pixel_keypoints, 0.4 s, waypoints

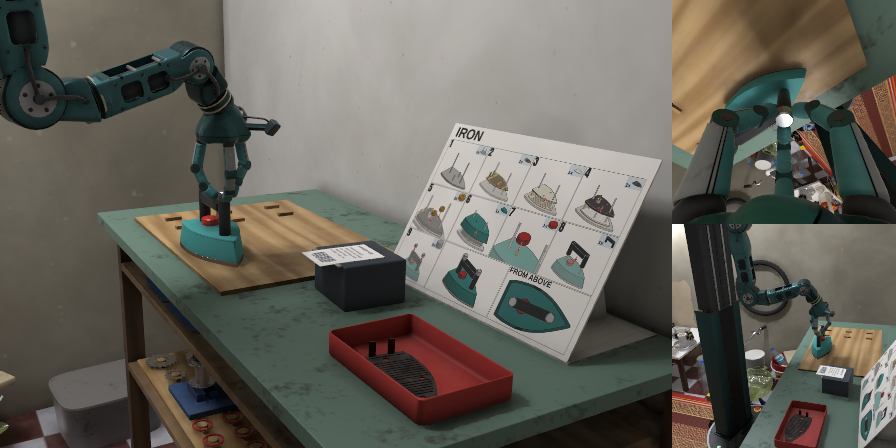R -203 -59 1352, -1 97 26, -62 20 -76, 22, tips 0 -19 152, 17 10 152, -17 10 153. Base. Camera 440, 1 -96 -26

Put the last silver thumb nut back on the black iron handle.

R386339497389434498387441496t500500499i499499500m501499500 B500500500
